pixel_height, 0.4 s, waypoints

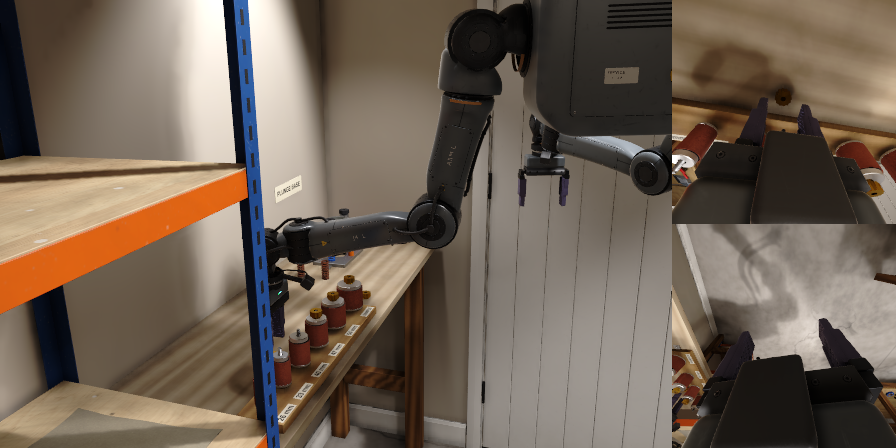R 533 412 1596, 0 100 0, 99 0 -10, 94. L -162 609 1242, 1 100 0, 35 0 94, 45. Base. Camera 668, -1 27 96, 100 4 0

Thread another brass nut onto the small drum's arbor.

R541200256 L273354014500500500500
